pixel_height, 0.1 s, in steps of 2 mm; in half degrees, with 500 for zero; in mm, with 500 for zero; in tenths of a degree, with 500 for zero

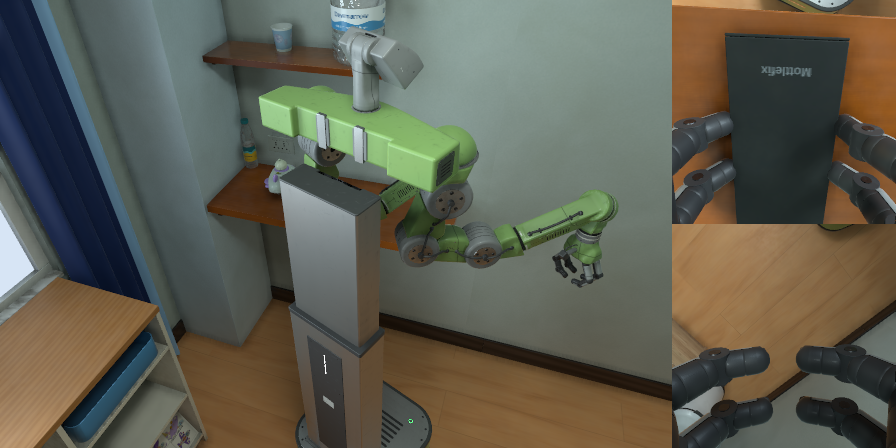R 631 1008 1016, 0 100 0, -49 0 87, 15, tips 18 -16 130, 18 15 130, -18 15 130, -18 -15 131. L 278 1157 1444, -1 100 0, -94 -1 33, 64, tips 19 39 146, 18 -40 146, -18 -41 146, -18 39 146. Base. Camera 2093, -3 61 79, 100 4 0

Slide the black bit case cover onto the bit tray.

Rt500501500i500500500m500500500r500500500 L423229468500500500485t500484497i500525495m500524496r500475495 B500500500
